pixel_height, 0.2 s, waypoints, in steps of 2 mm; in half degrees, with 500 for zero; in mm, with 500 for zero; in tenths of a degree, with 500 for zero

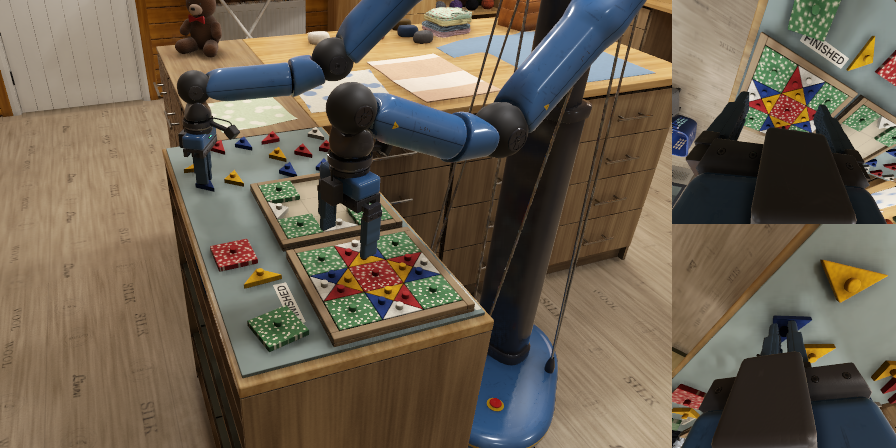R -307 696 1296, -1 100 0, 16 0 99, 13. L 28 558 842, 0 100 0, -63 0 78, 94. Base. Camera 1610, 1 54 84, 100 -2 0

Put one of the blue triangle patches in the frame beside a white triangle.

R203176457500501500487 L347234526 B500500500
